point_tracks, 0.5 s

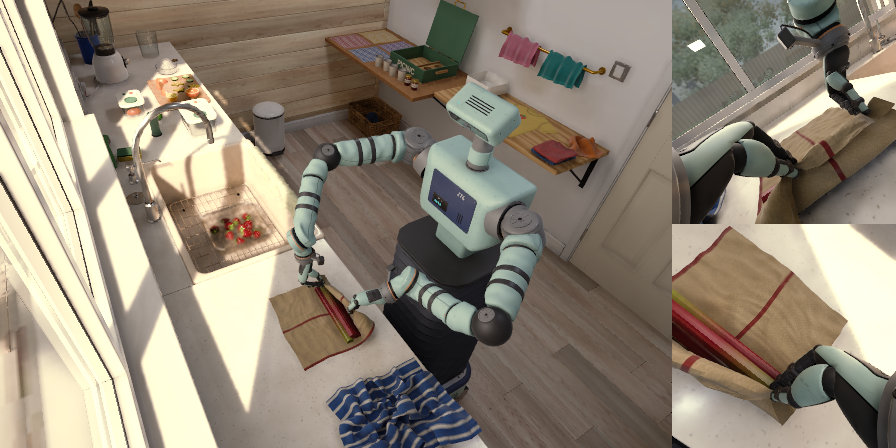R -50 191 1437, 65 43 62, -68 70 23, 0, tips 12 35 105, 19 42 105, 4 44 105. L 49 256 1342, -46 58 67, 83 1 56, 0, tips 13 -34 106, 18 -44 106, 4 -42 106. Base. Camera 2063, 6 -74 -67
0: (293.3, 268.3, 1.363)
1: (321.8, 280.0, 1.435)
2: (317.6, 284.1, 1.439)
3: (0.012, 0.035, 0.105)
4: (0.019, 0.042, 0.105)
5: (0.004, 0.044, 0.105)
10: (371.8, 288.7, 1.262)
11: (353.9, 307.3, 1.348)
12: (348.5, 307.9, 1.337)
13: (0.013, -0.034, 0.106)
14: (0.018, -0.044, 0.106)
15: (0.004, -0.042, 0.106)
base: (0.000, 0.000, 0.000)

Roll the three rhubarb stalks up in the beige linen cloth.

0: (293.3, 268.2, 1.363)
1: (321.8, 279.9, 1.435)
2: (317.6, 284.0, 1.440)
3: (0.015, 0.058, 0.094)
4: (0.016, 0.029, 0.099)
5: (0.004, 0.038, 0.102)
10: (359.5, 294.8, 1.233)
11: (349.9, 308.7, 1.336)
12: (344.1, 310.5, 1.328)
13: (0.016, -0.062, 0.094)
14: (0.016, -0.027, 0.099)
15: (0.004, -0.035, 0.102)
